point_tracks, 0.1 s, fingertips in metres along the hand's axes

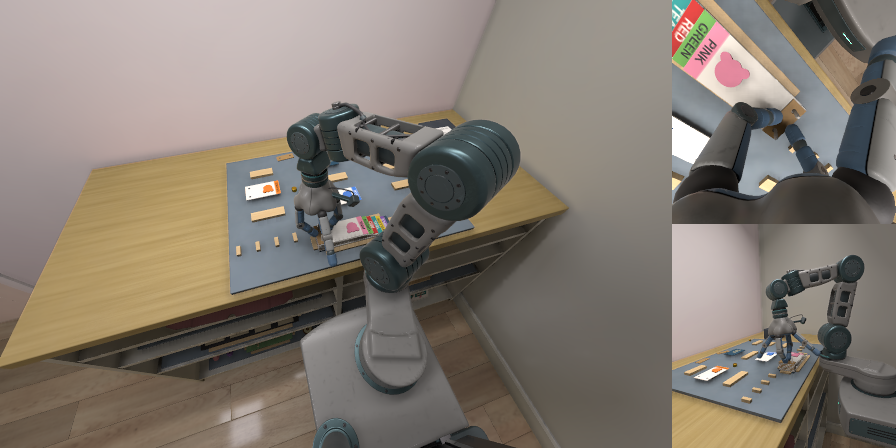R -42 16 640, 3 72 69, -96 22 -19, 14, tips 0 -17 157, 124 0 139, 0 16 158, -124 0 138. Base. Head -17 53. Camera 1544, 0 -60 -80
0: (315.7, 193.5, 0.556)
1: (325.4, 227.7, 0.643)
2: (313.5, 230.4, 0.636)
3 thumb: (0.000, -0.017, 0.157)
4 index: (0.124, 0.000, 0.139)
5 middle: (0.000, 0.016, 0.158)
6 ring: (-0.124, 0.000, 0.138)
base: (0.000, 0.000, 0.000)
head: (-0.290, 0.927)

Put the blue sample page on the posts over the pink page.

0: (315.5, 190.9, 0.549)
1: (327.7, 225.2, 0.637)
2: (310.7, 229.1, 0.628)
3 thumb: (0.000, -0.029, 0.157)
4 index: (0.124, 0.000, 0.138)
5 middle: (0.000, 0.028, 0.158)
